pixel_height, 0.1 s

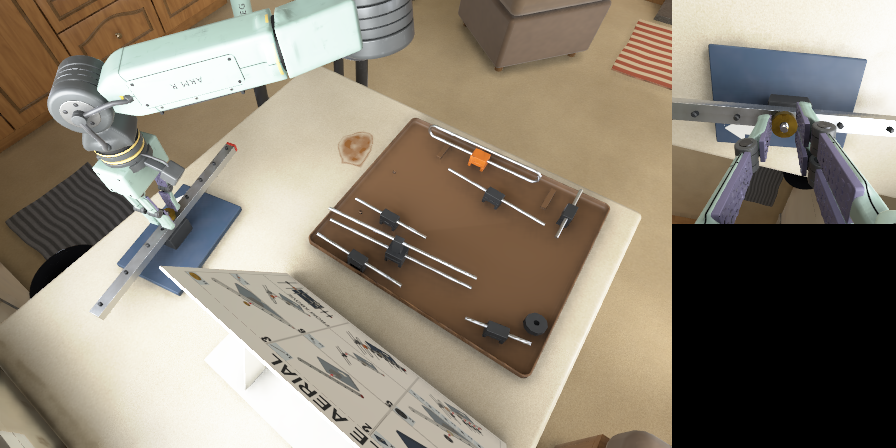R -315 577 404, 1 100 0, -36 0 -93, 23. Base. Camera 671, -4 84 54, 100 4 0

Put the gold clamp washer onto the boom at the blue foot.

R166212086500500500491 B500500500
